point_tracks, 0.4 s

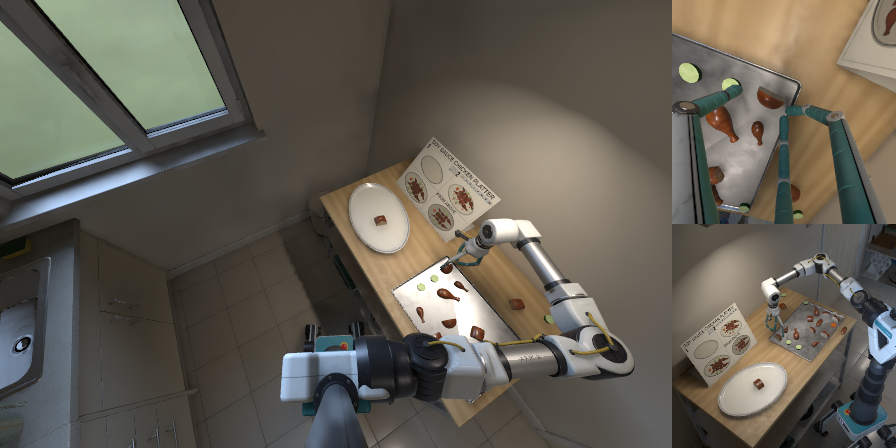R 529 164 1009, 0 48 87, 94 -30 16, 50, tips 0 -76 200, 8 4 200, -7 4 199. Base. Camera 1036, -1 -49 -87
0: (470.4, 250.0, 0.904)
1: (449.6, 263.2, 1.003)
2: (463.2, 257.9, 1.014)
3: (0.000, -0.076, 0.200)
4: (0.008, 0.004, 0.200)
5: (-0.007, 0.004, 0.199)
base: (0.000, 0.000, 0.000)

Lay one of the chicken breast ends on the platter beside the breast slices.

0: (470.9, 252.3, 0.911)
1: (450.3, 265.3, 1.010)
2: (463.6, 260.0, 1.022)
4: (0.008, 0.005, 0.200)
